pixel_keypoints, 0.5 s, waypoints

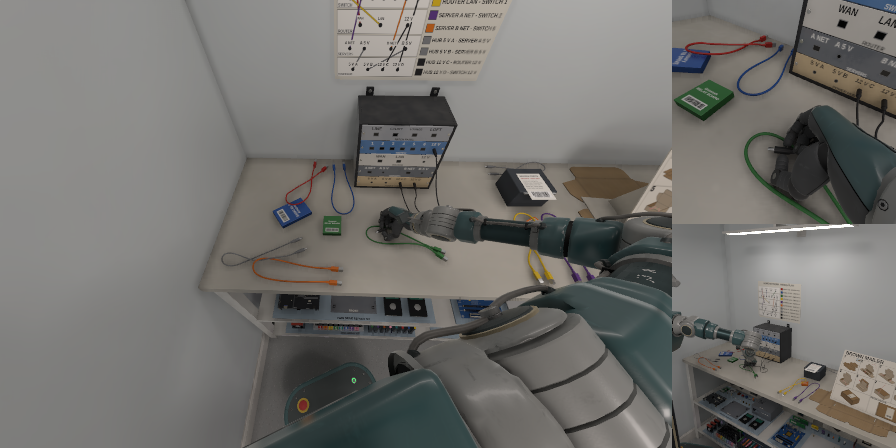R 145 25 757, -44 57 69, -15 -81 57, 5, tips 18 33 106, 18 61 106, 6 44 74, -10 40 66, -21 39 59. Base. Camera 633, 0 -58 -82

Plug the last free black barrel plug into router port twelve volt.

R568475509546517502543503509t499498501i499503503m500500501r500500501l500500501 B500500500
